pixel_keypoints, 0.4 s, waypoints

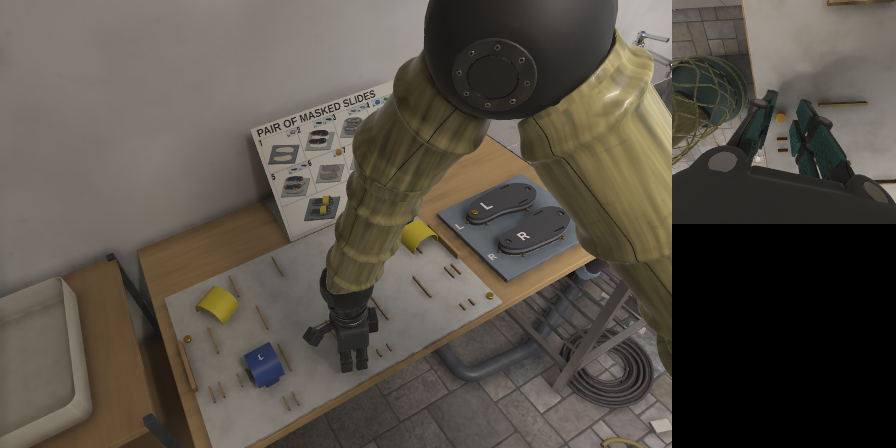R 32 256 872, 6 70 71, -16 -70 70, 28. Base. Camera 853, -7 -70 -71

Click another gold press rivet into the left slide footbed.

R514652517 B500500500
